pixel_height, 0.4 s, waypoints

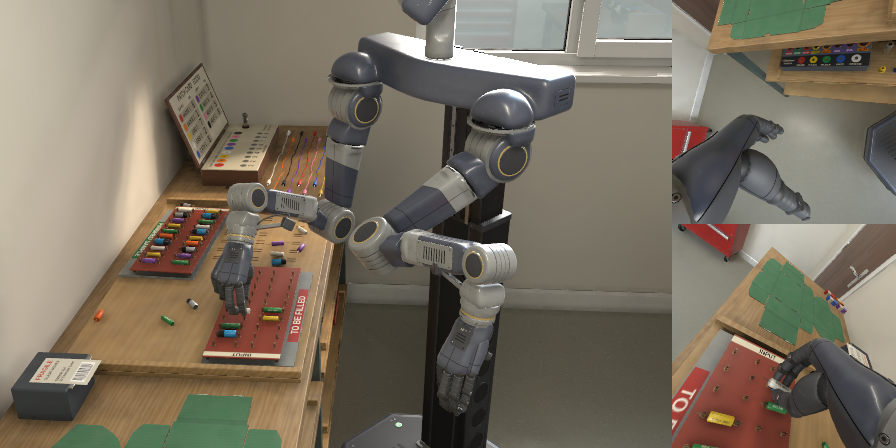R -212 862 1335, 0 100 0, -25 0 -97, 8, tips 15 35 124, 24 58 125, 6 58 125, -10 41 59, -22 41 53. L 225 831 1048, 32 91 27, 69 -42 59, 96, tips 15 12 123, 21 -106 124, 4 -106 125, -13 -107 122, -28 -104 102. Base. Camera 965, 0 44 90, 100 1 0

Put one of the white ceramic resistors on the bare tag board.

R260326085500482500492t500505498i499497499m500498499r500500501l501499501 B500500500
